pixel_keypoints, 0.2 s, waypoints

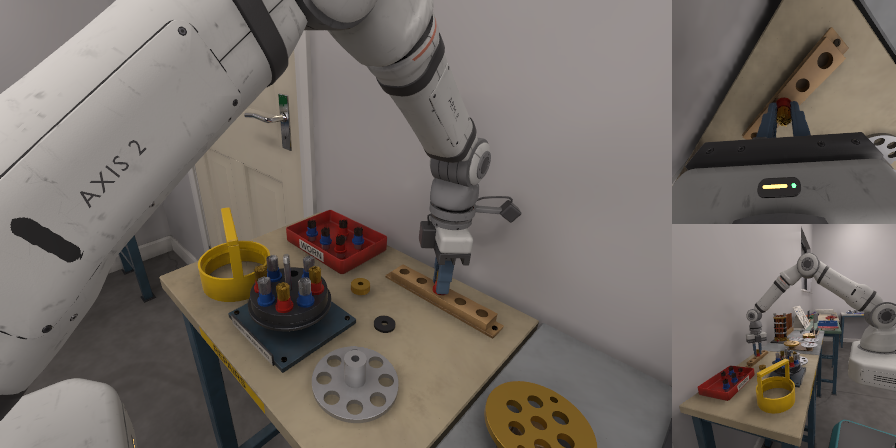R 185 102 657, 1 88 47, -6 47 -88, 19. Base. Camera 1243, -1 -88 -47

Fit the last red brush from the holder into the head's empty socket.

R613489494602571491606588499 B500500500
